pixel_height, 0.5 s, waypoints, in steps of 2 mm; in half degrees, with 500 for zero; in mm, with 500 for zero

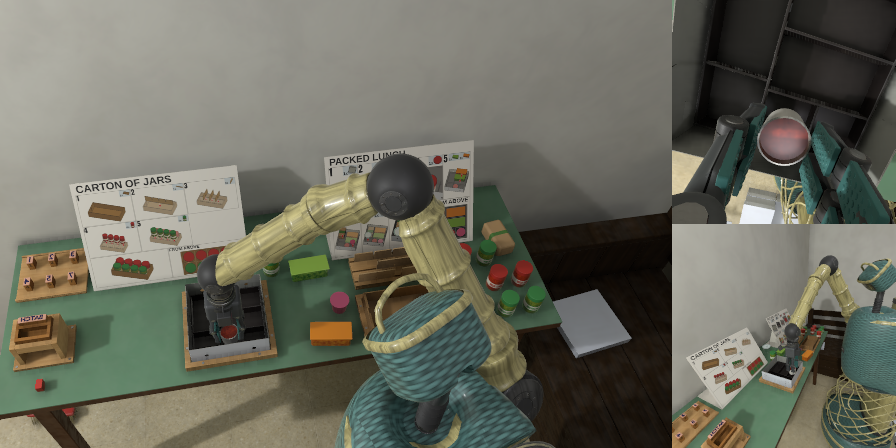R -222 1336 770, 0 100 0, 98 0 19, 42. Camera 2204, 2 77 64, 100 -3 0

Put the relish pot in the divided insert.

R228330428500500500494
